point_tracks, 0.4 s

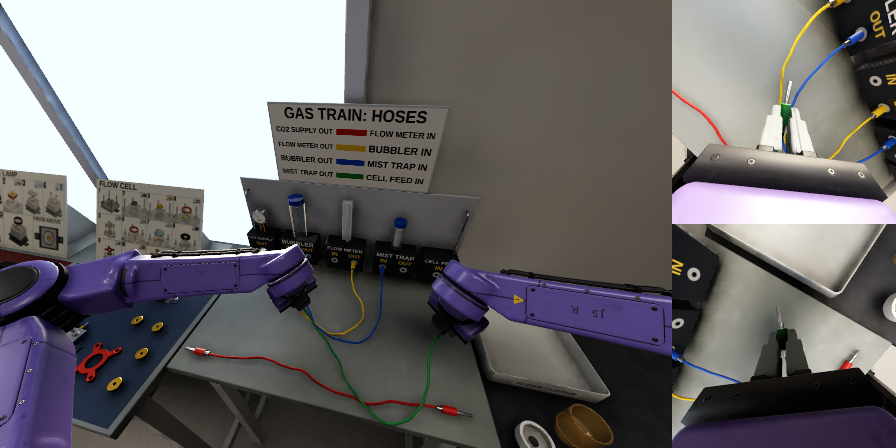R 257 229 503, 27 62 74, 48 58 -66, 12. L -99 189 564, -6 53 85, 79 -49 37, 12. Base. Camera 1425, 0 -82 -57
0: (456.3, 306.9, 0.414)
1: (443.6, 318.9, 0.514)
2: (455.4, 331.6, 0.492)
10: (290.7, 283.7, 0.462)
11: (301.1, 294.2, 0.570)
12: (290.1, 302.0, 0.558)
base: (0.000, 0.000, 0.000)

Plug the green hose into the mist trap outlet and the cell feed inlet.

0: (464.4, 292.8, 0.440)
1: (444.0, 304.8, 0.543)
2: (452.1, 310.7, 0.533)
10: (334.1, 277.3, 0.479)
11: (344.6, 288.6, 0.583)
12: (337.7, 292.0, 0.581)
